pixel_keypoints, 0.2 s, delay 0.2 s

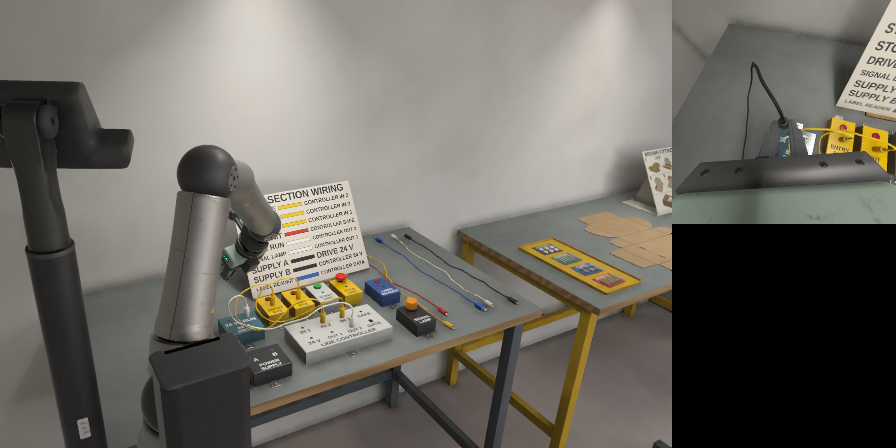R -274 125 1449, -49 55 67, 65 -28 71, 12. Base. Camera 882, 3 -92 -39

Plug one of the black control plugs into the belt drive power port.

R413578523392614525397609519 B500500500
